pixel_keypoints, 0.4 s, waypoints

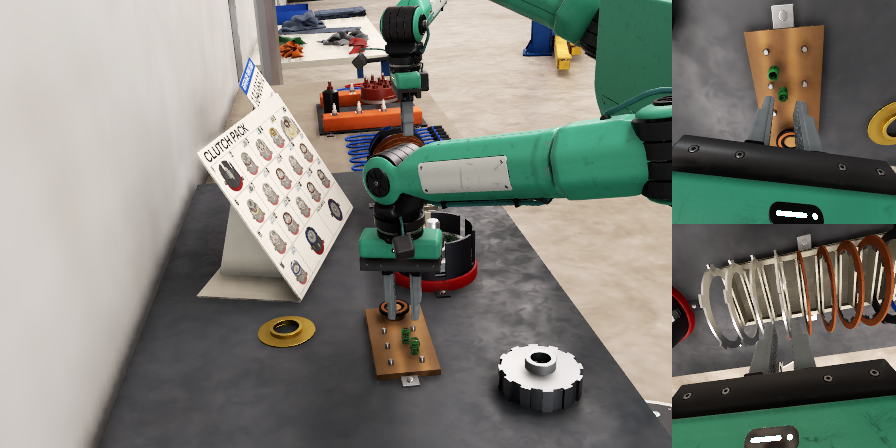R 148 -198 1475, 8 92 38, -4 -38 92, 16. L 98 124 1032, 8 92 39, -98 -1 22, 22. Camera 1450, -7 -92 -39

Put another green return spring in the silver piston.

R567270500 L564541512
